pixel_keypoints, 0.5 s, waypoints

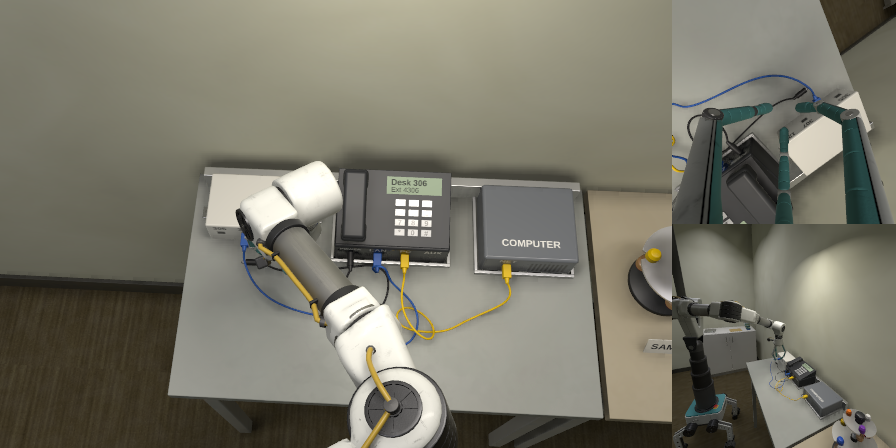R -97 54 1235, -21 32 92, -38 -90 23, 41, tips 0 -27 199, 23 13 199, -23 13 200. Base. Camera 1248, -1 -40 -92

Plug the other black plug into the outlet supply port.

R444506517445564513431525514t500500500i500500500m500500500 B500500500
